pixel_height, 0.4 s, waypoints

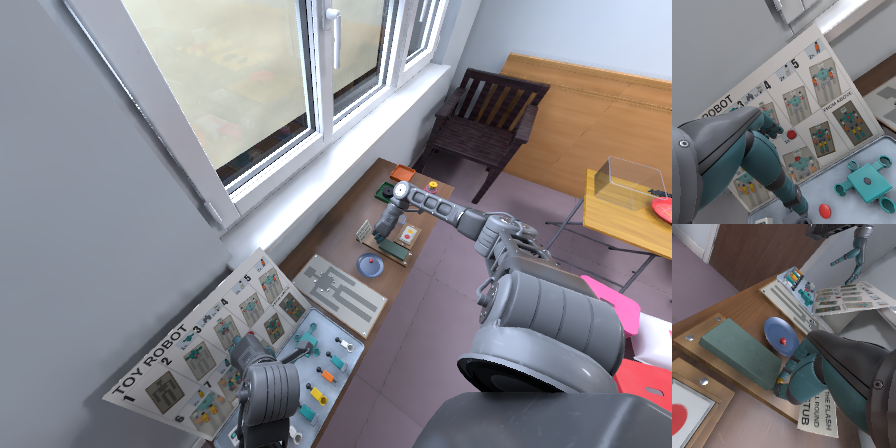R 182 781 505, -14 99 8, -59 -1 -81, 1, tips 16 36 124, 16 59 126, 7 45 63, -10 43 56. L -179 633 71, 0 100 0, 82 0 -57, 96, tips 15 12 123, 21 -106 124, 4 -106 125, -13 -107 122. Base. Camera 812, 0 80 60, 100 0 0

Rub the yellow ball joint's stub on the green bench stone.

R378240030500504501499t502509497i502489496m500500500r500500500 L262355179500500500500 B500500500
